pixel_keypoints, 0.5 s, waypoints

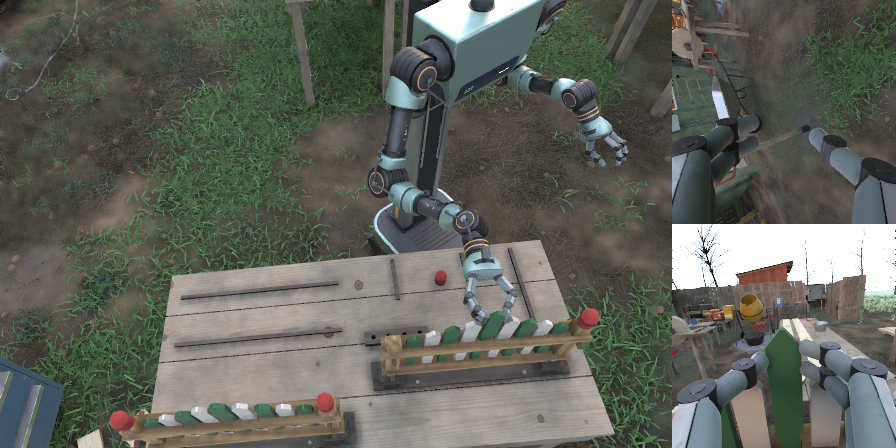R 348 197 988, 5 82 -57, -99 10 5, 28, tips 0 -23 145, 12 22 146, -12 23 146. L 859 -198 1408, 51 85 15, -30 2 95, 48, tips 0 33 145, 12 -32 146, -12 -32 146. Base. Camera 1323, -8 -56 -82

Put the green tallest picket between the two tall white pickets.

R644561500670630499644633500t500497501i500504500m500504500 L755354500763407497780402503t500500500i500499500m500500500 B500500500
